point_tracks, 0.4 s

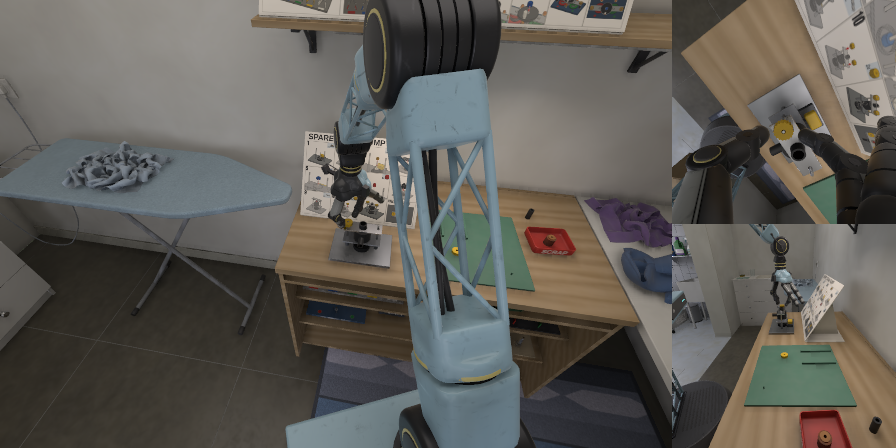R 39 -22 999, 0 70 71, 69 -51 51, 38, tips 0 -32 176, 30 120 161, 0 29 178, -30 123 159. Camera 1638, 0 -70 -71
0: (348.8, 185.5, 0.914)
1: (341.1, 220.7, 0.985)
2: (353.7, 211.3, 1.014)
3: (0.000, -0.032, 0.176)
4: (0.030, 0.120, 0.161)
5: (0.000, 0.029, 0.178)
6: (-0.030, 0.123, 0.159)

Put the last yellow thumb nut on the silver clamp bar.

0: (359.0, 178.4, 0.893)
1: (351.7, 215.6, 0.961)
2: (361.7, 205.0, 0.995)
4: (0.030, 0.125, 0.156)
5: (0.000, 0.030, 0.178)
6: (-0.030, 0.124, 0.157)
